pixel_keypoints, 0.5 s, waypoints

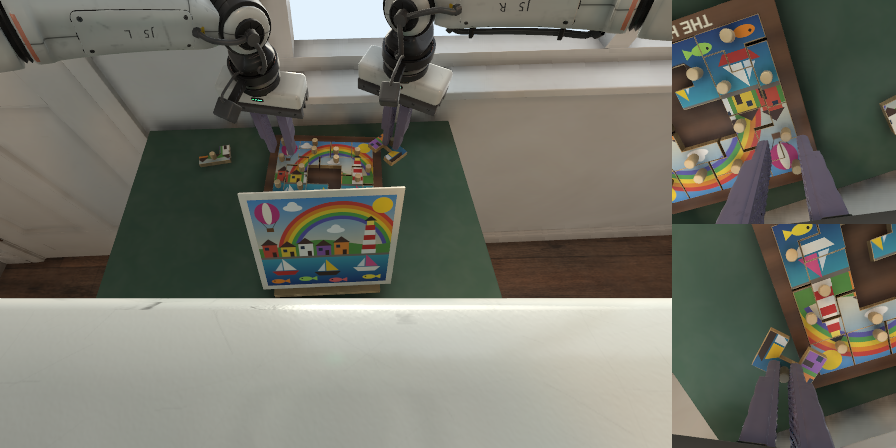R 109 -163 587, 7 37 93, -87 -43 23, 10. L -107 -155 601, 3 34 94, -98 -16 9, 27. Base. Head 0 62. Camera 521, 0 -47 -88

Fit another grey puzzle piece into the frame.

R502338444511416448506404451 L360301521374373507397378509 B500500500 E499499
